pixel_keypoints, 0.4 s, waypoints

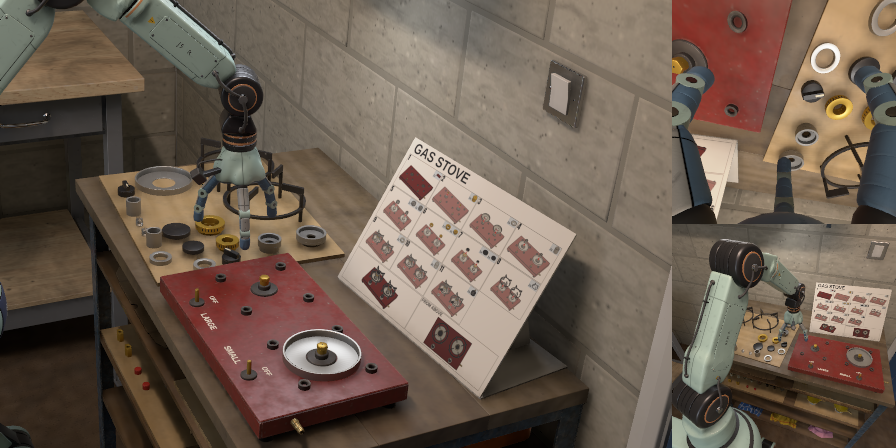R -176 -3 1876, -5 89 45, -22 -45 86, 138, tips 0 -77 147, 67 39 147, -67 39 147. Base. Camera 988, 7 -89 -46

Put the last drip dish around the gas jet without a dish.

R373358562384470566362421556t500500500i500500500m500500500 B500500500
